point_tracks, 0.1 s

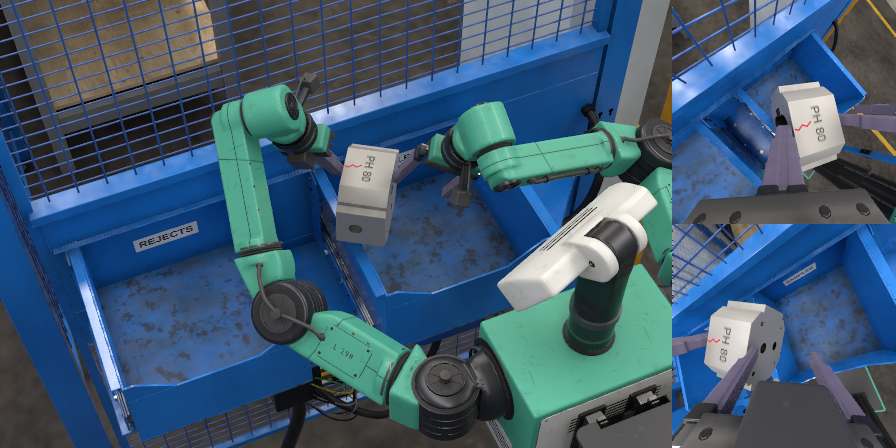R 140 -65 1796, -33 31 89, 93 28 24, 75. L -1 -90 1800, 39 31 87, 90 5 -43, 0. Camera 1713, -4 -61 -79
0: (453.7, 155.3, 1.689)
1: (395.1, 174.0, 1.785)
2: (449.0, 190.8, 1.808)
10: (302.9, 138.8, 1.696)
11: (339.8, 166.9, 1.796)
12: (328.6, 166.5, 1.805)

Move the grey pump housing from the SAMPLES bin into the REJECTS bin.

0: (434.9, 162.4, 1.680)
1: (368.7, 178.3, 1.765)
2: (423.5, 196.2, 1.801)
10: (282.6, 151.2, 1.676)
11: (323.0, 177.2, 1.775)
12: (311.8, 177.3, 1.784)
